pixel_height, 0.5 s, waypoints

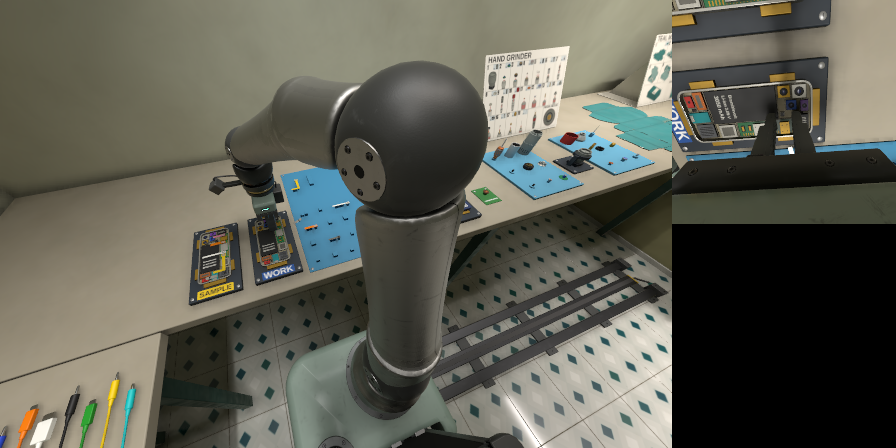R -172 457 392, 0 100 0, -33 0 95, 18. Camera 485, 0 76 65, 100 0 0

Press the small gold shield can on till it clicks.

R272221031500500500498
